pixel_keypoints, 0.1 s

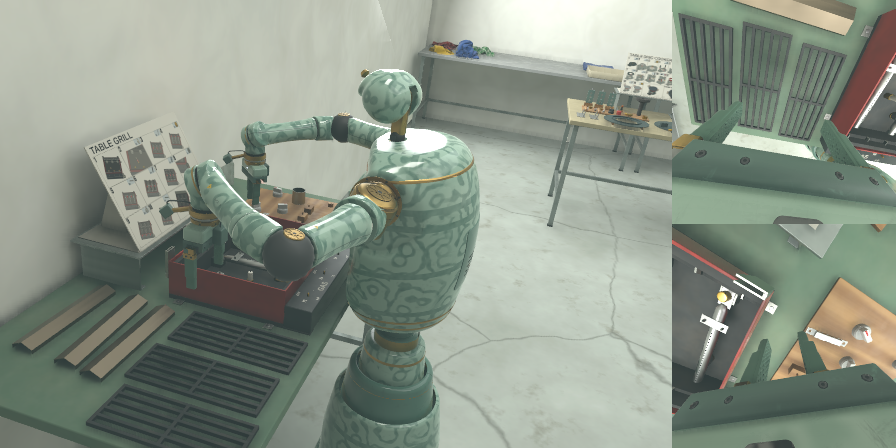R -267 -84 1998, -10 90 42, -44 -41 80, 38. L -285 102 1359, -9 91 42, 31 -37 88, 110. Base. Camera 925, 10 -90 -42

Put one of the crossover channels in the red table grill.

R420407511423464512415455510 L370494500 B500500500
